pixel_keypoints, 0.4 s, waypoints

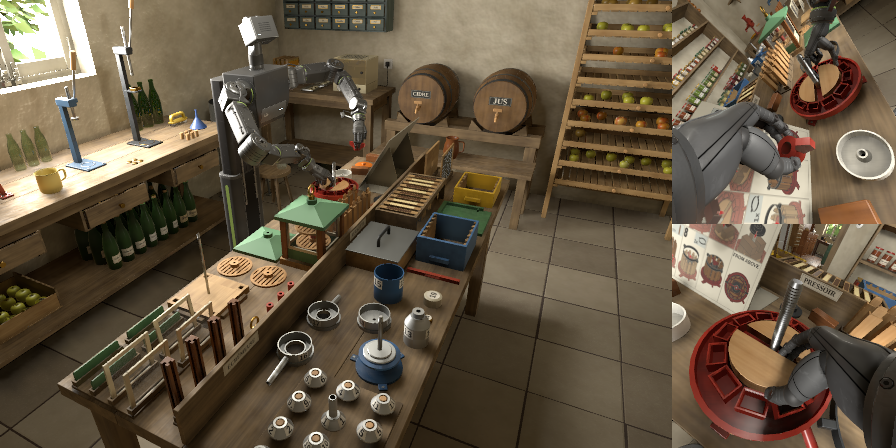R -53 -186 2104, 11 63 77, 94 17 -28, 44, tips 13 11 104, 20 69 106, 5 68 105, -9 36 47, -19 35 42. L 102 -383 2242, 2 90 43, -3 -43 90, 26, tips 13 -19 104, 20 -57 105, 5 -58 105, -9 -36 47, -18 -35 43. Base. Camera 907, -2 -88 -47

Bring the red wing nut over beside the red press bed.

R484410500480436501495441499t500499500i500501500m500501500r500500500l500500500 L520345500519380497520383503t502479493i498511497m500510496r500500500l501501501
